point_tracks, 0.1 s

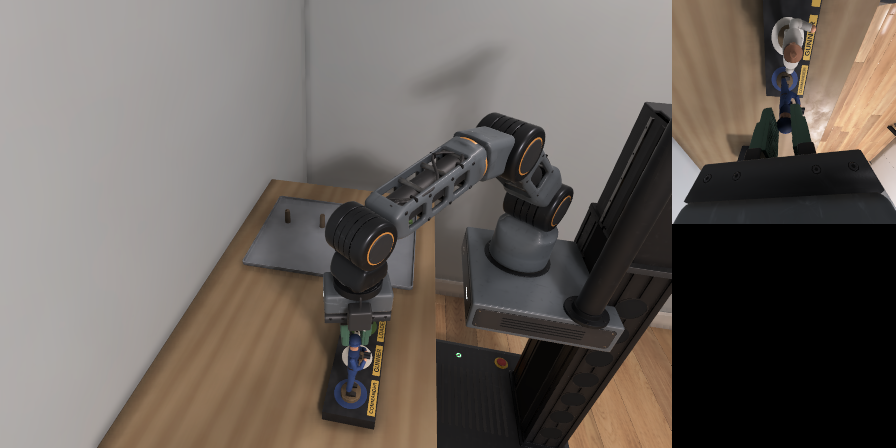R 29 167 641, -2 81 59, 100 -2 6, 19. Base. Camera 683, 3 -81 -58
0: (357.2, 273.3, 0.571)
1: (341.0, 330.5, 0.640)
2: (365.6, 329.5, 0.643)
base: (0.000, 0.000, 0.000)

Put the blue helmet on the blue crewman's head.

0: (357.1, 273.1, 0.571)
1: (335.8, 330.4, 0.640)
2: (370.6, 329.0, 0.644)
